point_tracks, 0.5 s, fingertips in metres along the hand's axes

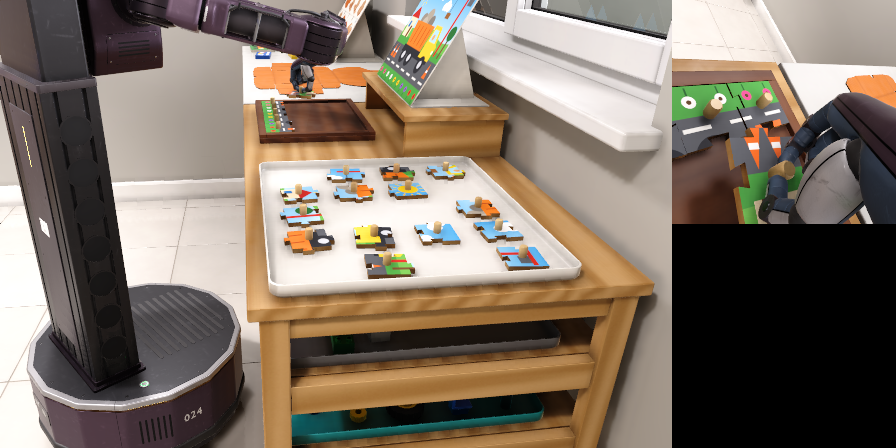R -91 -347 1553, -2 91 42, -66 -33 67, 3, tips 15 27 90, 15 47 92, 6 37 54, -9 35 49, -18 35 44. Base. Camera 1161, 2 -90 -43
0: (300.6, 45.1, 1.502)
1: (303.3, 92.7, 1.546)
2: (298.0, 91.2, 1.561)
3 thumb: (0.015, 0.027, 0.090)
4 index: (0.015, 0.047, 0.092)
5 middle: (0.006, 0.037, 0.054)
6 ring: (-0.009, 0.035, 0.049)
7 little: (-0.018, 0.035, 0.044)
base: (0.000, 0.000, 0.000)

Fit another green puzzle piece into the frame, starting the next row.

0: (293.6, 49.4, 1.556)
1: (296.9, 95.0, 1.602)
2: (291.0, 93.9, 1.612)
3 thumb: (0.015, 0.031, 0.089)
4 index: (0.016, 0.043, 0.090)
5 middle: (0.006, 0.037, 0.055)
6 ring: (-0.009, 0.035, 0.048)
7 little: (-0.018, 0.034, 0.045)
